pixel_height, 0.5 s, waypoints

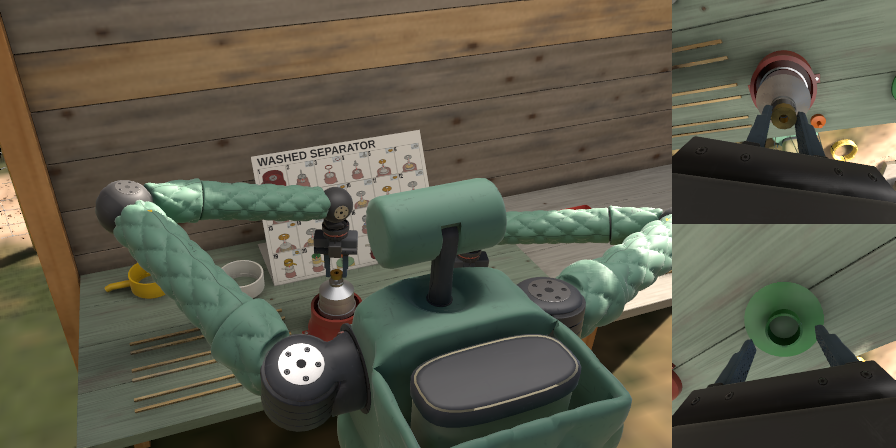R 342 1127 1400, -1 100 1, 100 1 2, 84. L -17 1002 1329, 0 100 0, 100 0 -7, 33. Base. Camera 1199, -1 54 84, 100 2 0

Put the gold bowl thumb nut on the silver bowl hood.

R462289072 L335273190500522500488 B500500500
